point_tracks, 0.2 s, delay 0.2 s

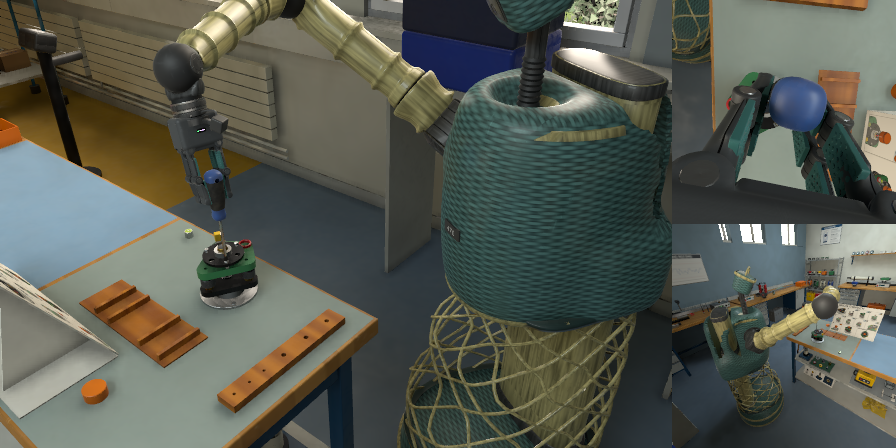R -234 -62 1152, 20 94 29, -80 33 -50, 30. Base. Camera 805, -3 -85 -53
0: (194.1, 127.9, 1.117)
1: (223.2, 186.1, 1.165)
2: (199.1, 194.2, 1.139)
base: (0.000, 0.000, 0.000)

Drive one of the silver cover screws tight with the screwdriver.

0: (215.7, 127.2, 1.125)
1: (222.6, 191.1, 1.154)
2: (212.6, 190.6, 1.157)
